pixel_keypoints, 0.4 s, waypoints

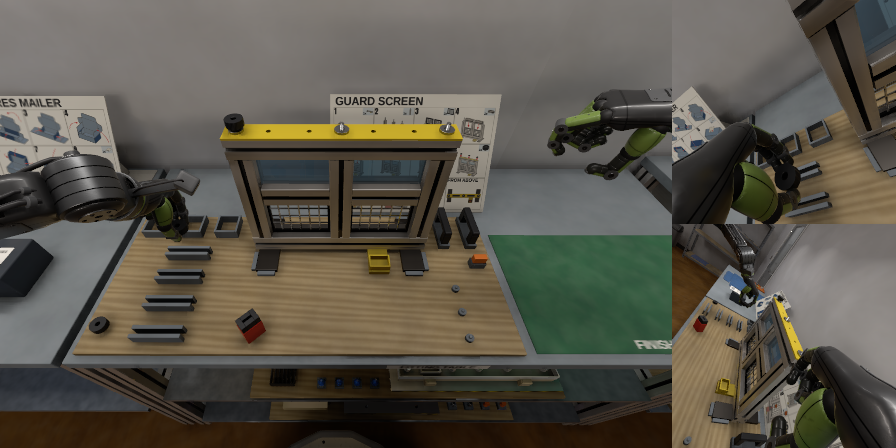R 340 -87 451, -32 53 79, -88 -47 -5, 25, tips 16 19 106, 17 75 108, 6 44 74, -10 40 66, -22 39 59. L -294 6 573, 0 65 76, 20 74 -64, 25, tips 15 -27 124, 23 -67 125, 6 -67 125, -11 -42 56, -22 -42 51. Base. Head 0 49. Camera 625, 0 -66 -75

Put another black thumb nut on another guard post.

R825305500744422500716398499t500500500i500500500m500500499r500500500l500500500 L362342347389450380383435362t501489497i500505499m501504499r500500500l501501501 B500500500
